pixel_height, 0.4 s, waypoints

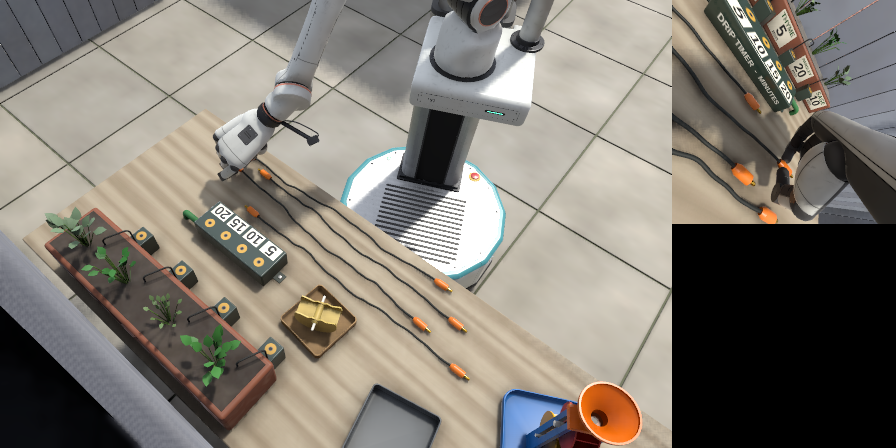R -247 1059 874, -32 90 30, -69 0 -73, 1, tips 24 50 154, 26 81 156, 9 64 88, -14 61 79, -31 60 72. Base. Camera 1086, 1 83 55, 100 -1 0

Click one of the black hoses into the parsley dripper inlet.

R232161068500501500499t501512495i502489494m500500501r500499500l501499501 B500500500
